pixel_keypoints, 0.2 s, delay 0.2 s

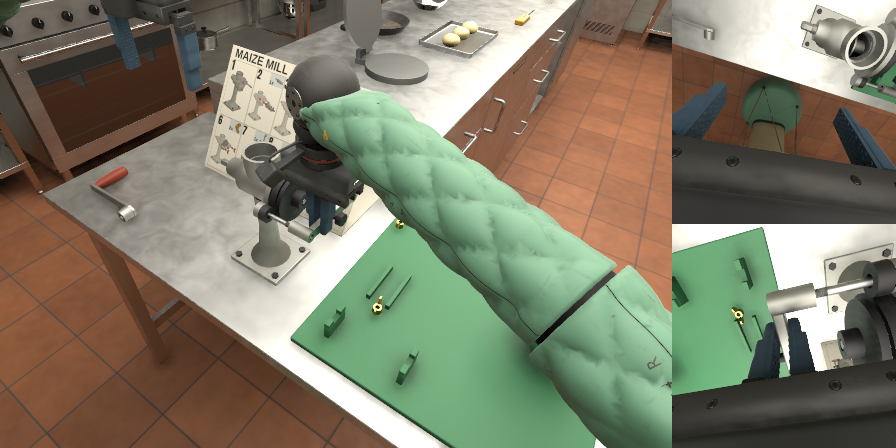R -24 -2 623, -4 72 69, -82 -42 39, 10. L -244 -217 569, -5 73 69, 87 37 -33, 110. Base. Camera 620, 4 -73 -69

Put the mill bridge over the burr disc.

R470389516476491517466483511 L301131500361286500294252500 B500500500
